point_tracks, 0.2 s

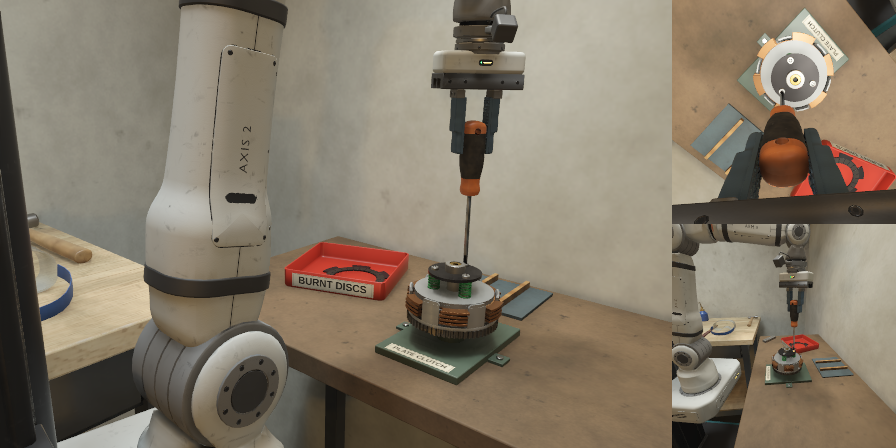R 185 -108 778, -2 97 25, -99 2 -16, 31. Camera 384, 2 -96 -26
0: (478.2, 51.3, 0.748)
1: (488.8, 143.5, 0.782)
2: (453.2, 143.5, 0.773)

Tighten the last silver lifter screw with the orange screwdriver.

0: (477.7, 53.1, 0.748)
1: (477.9, 145.1, 0.779)
2: (463.4, 145.0, 0.777)
